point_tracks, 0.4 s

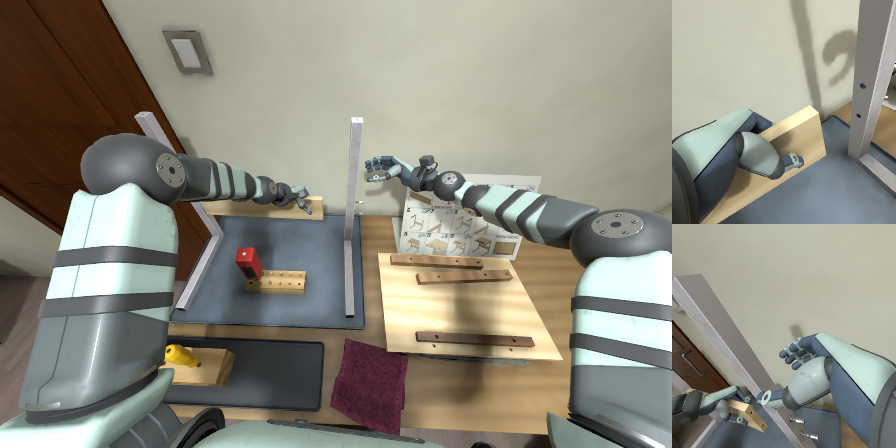R 94 -145 614, -97 15 20, 2 -76 65, 55, tips 13 6 105, 18 73 105, 4 73 105, -10 73 102. L -84 -53 725, 45 60 66, -6 76 -65, 9, tips 12 -22 105, 17 -44 105, 3 -44 106, -11 -44 102. Base. Head 6 48. Camera 698, 1 -65 -76
0: (414.7, 161.4, 0.590)
1: (370.3, 178.9, 0.590)
2: (368.1, 162.3, 0.638)
3: (0.013, 0.006, 0.105)
4: (0.018, 0.073, 0.105)
5: (0.004, 0.073, 0.105)
6: (-0.010, 0.073, 0.102)
10: (287.1, 179.5, 0.647)
11: (308.5, 209.9, 0.716)
12: (309.7, 203.5, 0.735)
13: (0.012, -0.022, 0.105)
14: (0.017, -0.044, 0.105)
15: (0.003, -0.044, 0.106)
16: (-0.011, -0.044, 0.102)
base: (0.000, 0.000, 0.000)
head: (0.097, 0.835)

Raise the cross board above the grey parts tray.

0: (403.6, 164.5, 0.595)
1: (359.7, 181.8, 0.595)
2: (358.3, 165.1, 0.643)
3: (0.013, 0.006, 0.104)
5: (0.004, 0.074, 0.105)
10: (286.9, 179.6, 0.646)
11: (308.7, 208.8, 0.718)
12: (309.5, 204.4, 0.732)
13: (0.020, -0.071, 0.073)
14: (0.016, -0.019, 0.090)
15: (0.006, -0.024, 0.092)
16: (-0.009, -0.036, 0.098)
